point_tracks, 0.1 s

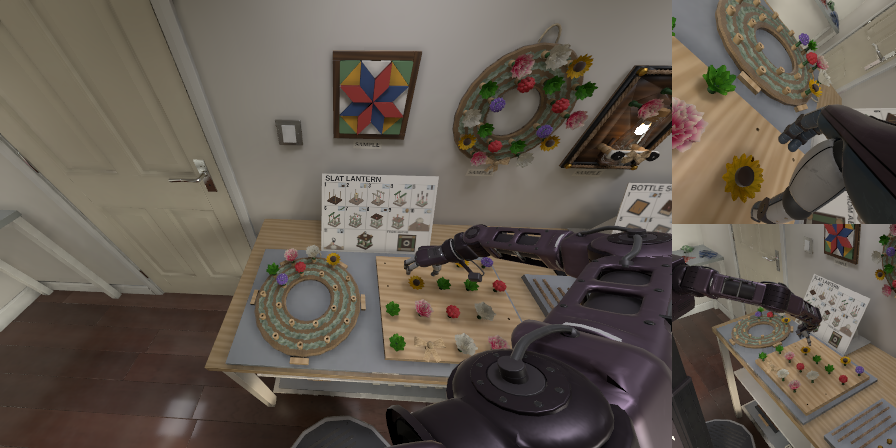R 260 147 697, 3 61 79, -99 -11 12, 61, tips 12 2 105, 20 76 105, 5 76 105, -9 34 55, -18 33 50. Base. Head -26 44. Camera 711, 0 -72 -70
0: (431.9, 250.9, 0.603)
1: (433.5, 272.9, 0.692)
2: (406.3, 269.3, 0.702)
3: (0.012, 0.002, 0.105)
4: (0.020, 0.076, 0.105)
5: (0.005, 0.076, 0.105)
6: (-0.009, 0.034, 0.055)
7: (-0.018, 0.033, 0.050)
base: (0.000, 0.000, 0.000)
head: (-0.452, 0.768)

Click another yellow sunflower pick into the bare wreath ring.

0: (431.8, 253.5, 0.607)
1: (433.2, 275.2, 0.697)
2: (406.3, 271.6, 0.706)
head: (-0.451, 0.768)
